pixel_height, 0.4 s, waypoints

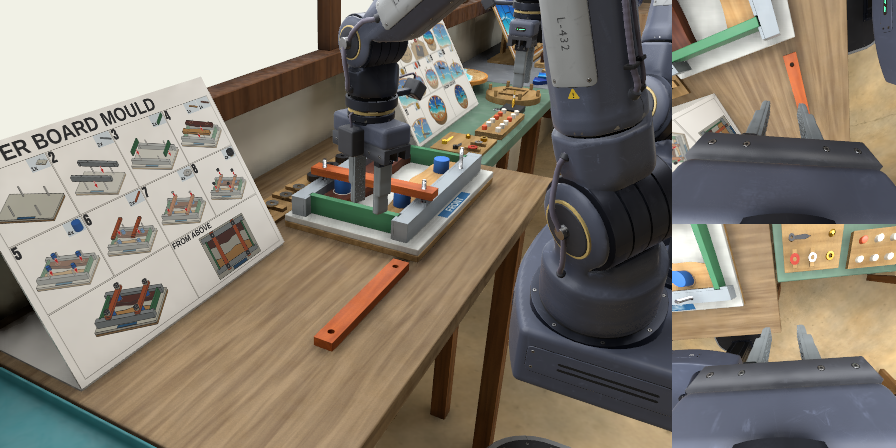R 380 323 1301, 0 100 0, 50 0 87, 36. L 48 379 832, 0 100 0, 61 0 -79, 39. Base. Camera 515, 0 45 89, 100 0 0

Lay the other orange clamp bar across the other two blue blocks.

R521078193 L366242099500457500500 B500500500
